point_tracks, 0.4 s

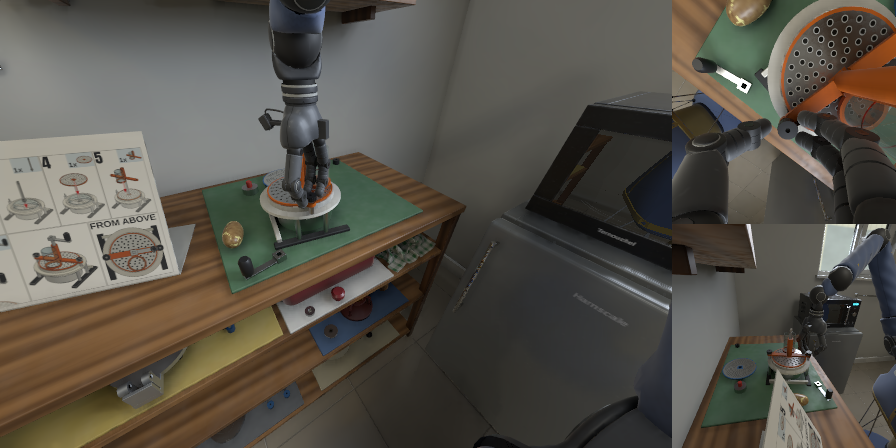R -62 -68 493, -1 80 61, 35 -57 75, 32, tips 0 -28 176, 15 27 178, -15 26 178. Base. Camera 387, 0 -80 -61
0: (302.5, 135.7, 0.420)
1: (301.5, 197.6, 0.474)
2: (311.9, 186.7, 0.512)
3: (0.000, -0.028, 0.176)
4: (0.015, 0.027, 0.178)
5: (-0.015, 0.026, 0.178)
base: (0.000, 0.000, 0.000)

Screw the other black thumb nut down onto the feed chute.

0: (303.7, 136.1, 0.422)
1: (304.7, 197.4, 0.476)
2: (310.8, 187.2, 0.513)
3: (0.000, -0.023, 0.176)
4: (0.015, 0.024, 0.177)
5: (-0.015, 0.023, 0.178)
base: (0.000, 0.000, -0.001)
